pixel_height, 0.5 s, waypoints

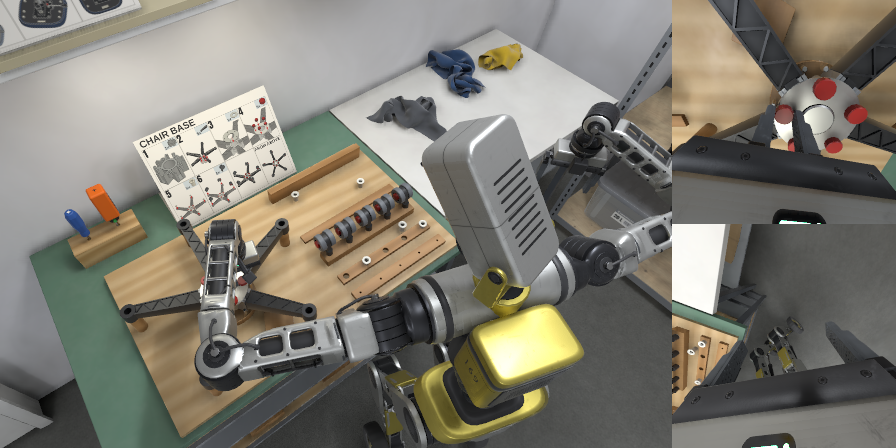R 577 867 747, 0 100 0, 96 0 -29, 110. L -250 1009 547, 0 100 0, -92 0 -39, 25. Base. Camera 1124, 0 81 58, 100 1 0

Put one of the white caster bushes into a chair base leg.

R561181257 L241276121500500500514
